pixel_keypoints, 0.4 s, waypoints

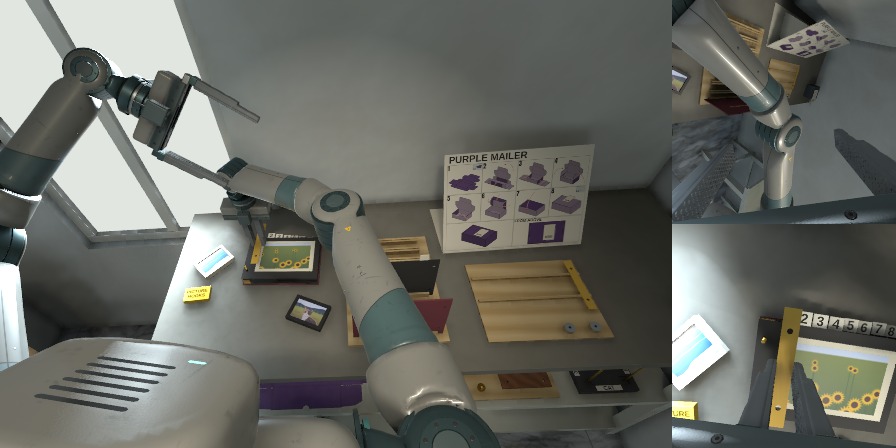R -235 51 1086, 6 67 74, 100 -2 -7, 20. L -186 -139 675, 86 44 26, 50 -82 -28, 126. Base. Camera 907, -6 -67 -74

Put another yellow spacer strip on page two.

R400497499409537498414536500 L339340500418337500385438500 B500500500
